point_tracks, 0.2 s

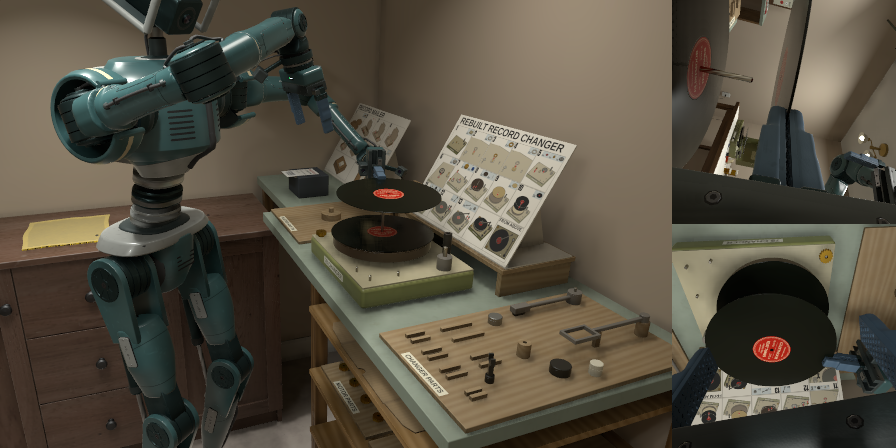R -50 -222 1220, 22 85 47, -54 -29 79, 110. L 117 -117 1440, 9 36 -93, 2 -93 -36, 1. Base. Camera 583, 1 -94 -35
0: (298.2, 67.4, 1.164)
1: (327.8, 126.1, 1.169)
2: (297.6, 117.1, 1.271)
10: (373.0, 165.4, 1.552)
11: (380.5, 173.8, 1.437)
12: (380.1, 181.7, 1.444)
base: (0.000, 0.000, 0.000)

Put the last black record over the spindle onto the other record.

0: (298.2, 67.4, 1.163)
1: (327.8, 126.2, 1.169)
2: (297.6, 117.2, 1.271)
10: (368.7, 173.0, 1.558)
11: (375.8, 181.1, 1.443)
12: (375.4, 188.7, 1.449)
